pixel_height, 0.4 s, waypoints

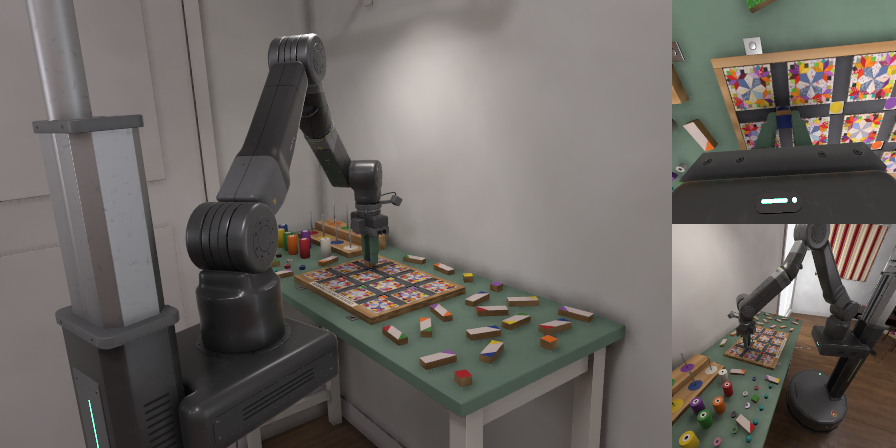R 66 432 1350, 0 100 0, 53 0 -85, 21. Base. Camera 478, -1 24 97, 100 6 0

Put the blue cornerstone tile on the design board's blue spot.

R370261034500500499479 B500500500
